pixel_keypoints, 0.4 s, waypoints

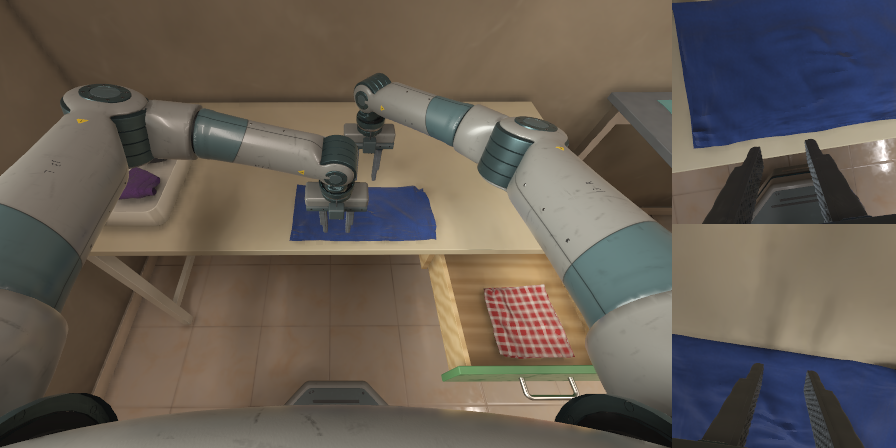R 84 -145 871, 0 57 82, 100 1 -1, 44. L 2 7 743, 0 45 89, 100 1 -1, 45. Base. Head 0 55. Camera 1501, 0 -57 -82

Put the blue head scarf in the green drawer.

R528401556514444551535444550 L514477526523506528499505528 B500500500 E501500
